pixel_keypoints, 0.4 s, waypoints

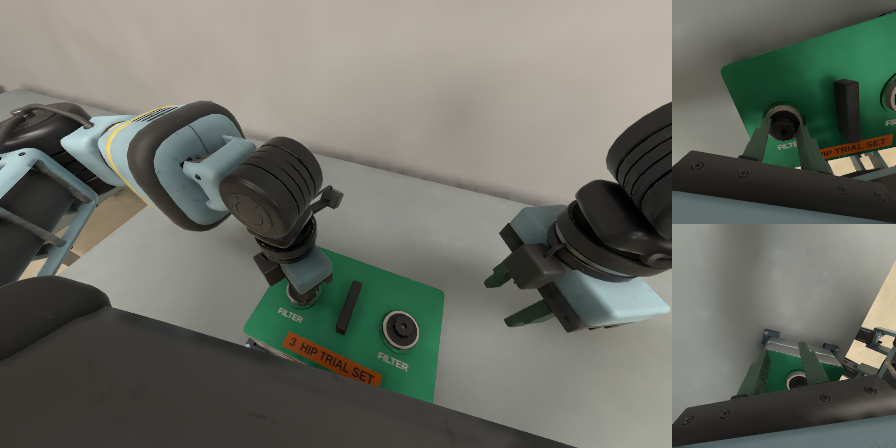R 222 98 292, 0 63 78, 10 78 -62, 40. L -57 98 368, 0 64 77, 63 60 -49, 36. Base. Camera 1289, 0 -63 -78

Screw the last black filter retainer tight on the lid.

R748537500 L453525500468594524461581476
